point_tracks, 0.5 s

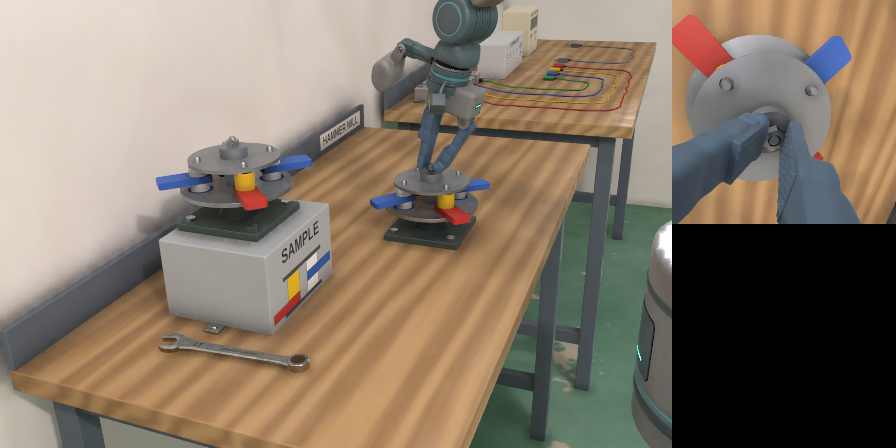R 156 -107 1270, -17 84 51, -81 -42 42, 15. Camera 530, -4 -92 -39
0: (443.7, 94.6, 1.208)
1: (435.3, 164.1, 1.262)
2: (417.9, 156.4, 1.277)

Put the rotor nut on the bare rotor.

0: (436.2, 98.4, 1.202)
1: (431.0, 166.0, 1.263)
2: (423.9, 156.8, 1.285)
